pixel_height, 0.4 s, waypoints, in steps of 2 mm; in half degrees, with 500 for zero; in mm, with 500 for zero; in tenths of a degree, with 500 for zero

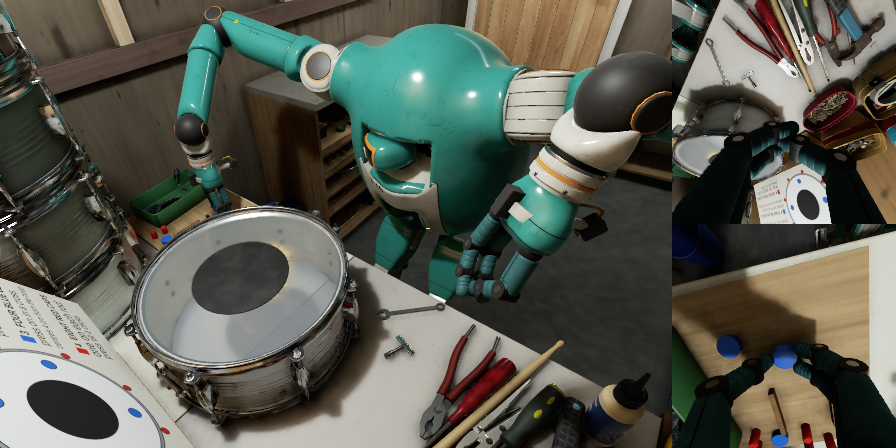R -362 593 804, 0 100 1, 65 0 -76, 20, tips 0 -19 145, 12 18 147, -12 17 146. L 136 350 288, -40 91 -7, 2 -6 -100, 0, tips 0 -1 139, 12 7 141, -12 1 145. Base. Camera 1378, -5 64 77, 100 7 0

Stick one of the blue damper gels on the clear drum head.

R197171466499500500485t500506498i500493499m500497499 L473288514t500508503i500487507m500493503 B500500500
